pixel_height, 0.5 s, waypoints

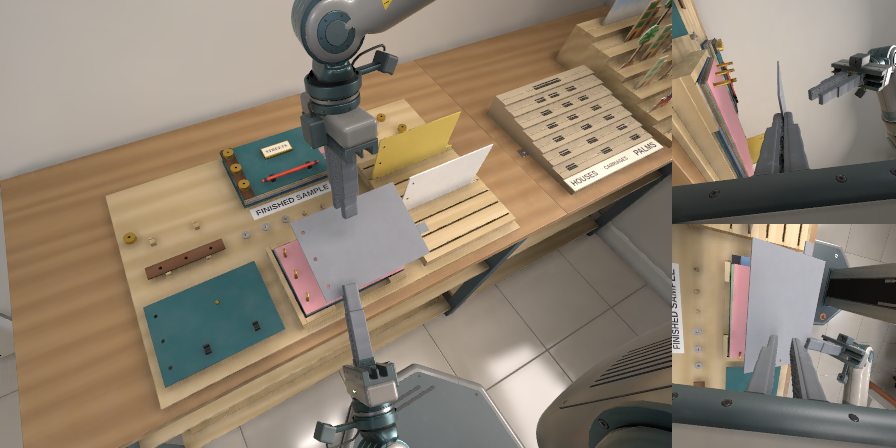R 42 471 335, 15 96 -26, 45 -30 -84, 18. L 58 579 234, -21 -29 94, 14 -95 -26, 2. Base. Camera 695, 5 84 53, 100 -6 0

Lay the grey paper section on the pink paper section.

R327219186530499517500 L338289086470500483498 B500500500
